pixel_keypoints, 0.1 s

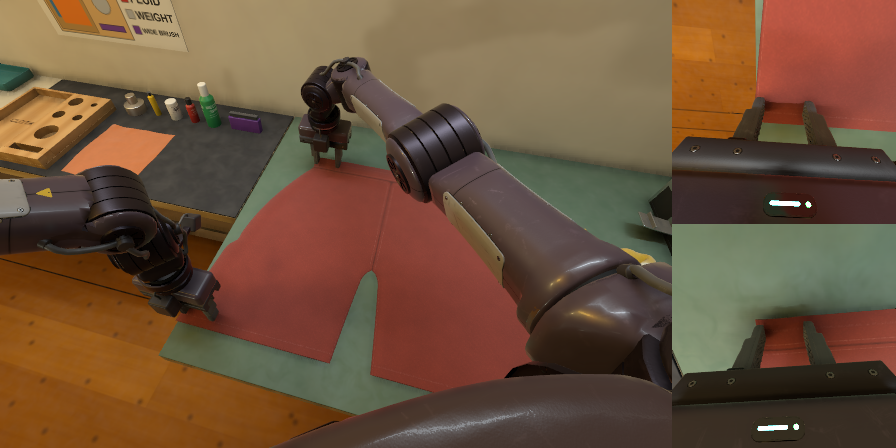R -21 -160 824, 3 50 87, 97 21 -15, 44. L -244 151 582, 0 61 79, 97 20 -16, 44. Base. Head -20 52. Camera 570, 0 -61 -79

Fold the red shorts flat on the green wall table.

R488352504479403503501409505 L336578502 B500500500
